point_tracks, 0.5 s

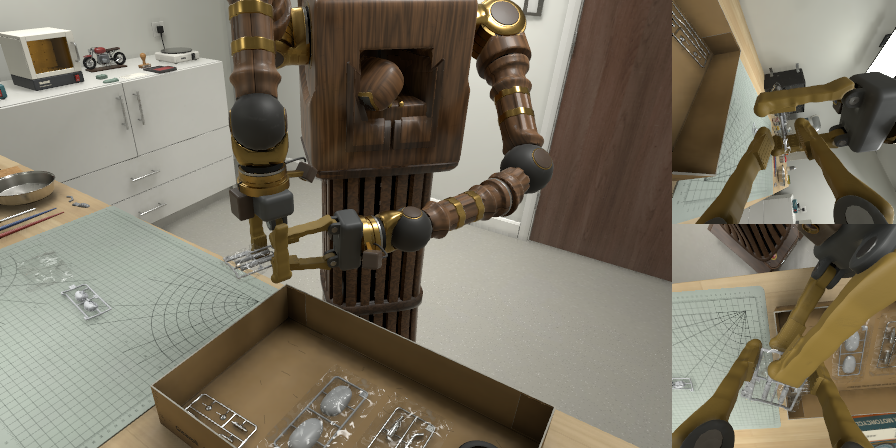R -97 53 705, 0 87 49, 56 41 -73, 54. L -82 41 711, -95 15 -26, 3 -82 -58, 28. Camera 538, 0 -87 -49
0: (262.9, 184.9, 0.646)
1: (258.0, 247.7, 0.732)
2: (281.0, 271.0, 0.678)
10: (355.9, 237.4, 0.743)
11: (279.4, 237.3, 0.697)
12: (280.6, 262.7, 0.725)

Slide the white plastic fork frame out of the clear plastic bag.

0: (262.9, 184.8, 0.646)
1: (258.9, 248.6, 0.730)
2: (280.0, 269.9, 0.681)
10: (359.4, 232.0, 0.758)
11: (287.4, 235.9, 0.701)
12: (289.0, 263.0, 0.725)
